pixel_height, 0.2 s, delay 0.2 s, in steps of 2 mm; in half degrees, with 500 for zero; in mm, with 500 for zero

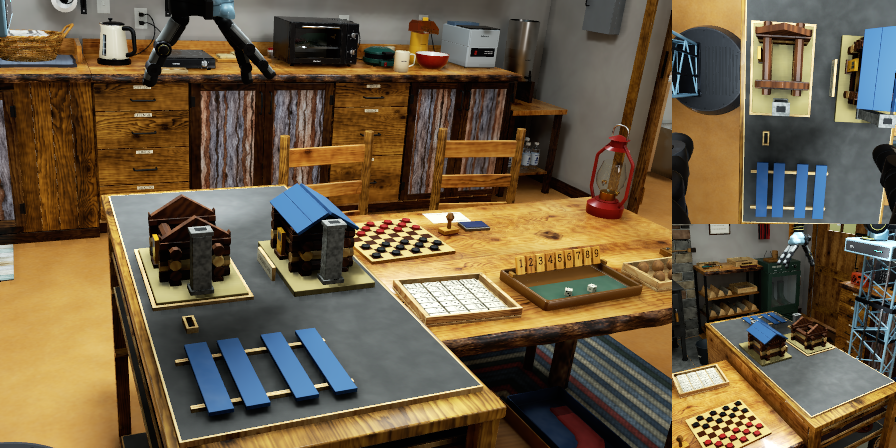R -239 229 1334, -5 98 17, 93 -2 37, 152, tips 0 -92 176, 30 125 157, 0 90 178, -30 125 157. Camera 1564, 2 36 93, 100 -7 0

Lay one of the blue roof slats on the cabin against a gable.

R207083660499500500479t500514500i500500500m500485500r500500500
